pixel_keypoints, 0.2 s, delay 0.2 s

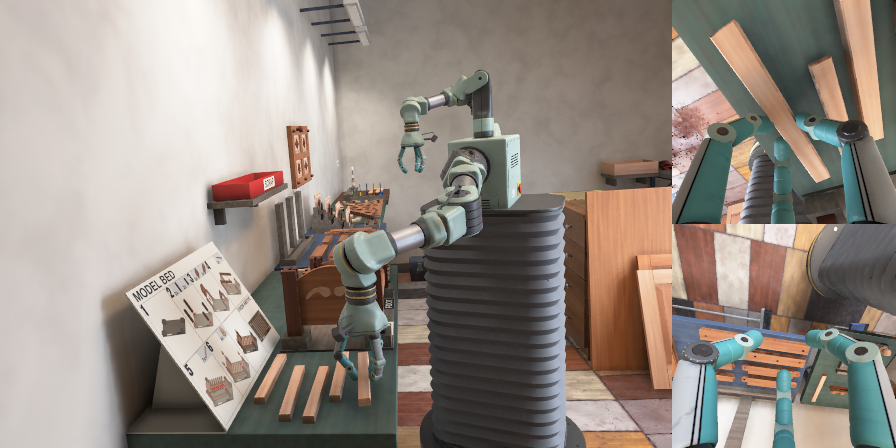R 314 -221 2070, 8 98 17, -45 19 -87, 52, tips 0 -34 147, 29 17 147, -30 17 147. L 60 293 1016, 8 98 18, -100 7 5, 23, tips 0 22 147, 14 -11 145, -15 -11 145. Base. Camera 506, -8 -98 -17

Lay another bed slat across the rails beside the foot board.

R575372500580415503574418498t500500500i500500500m500500500 L524548529521632531534631537t500490496i497508498m502507498 B500500500
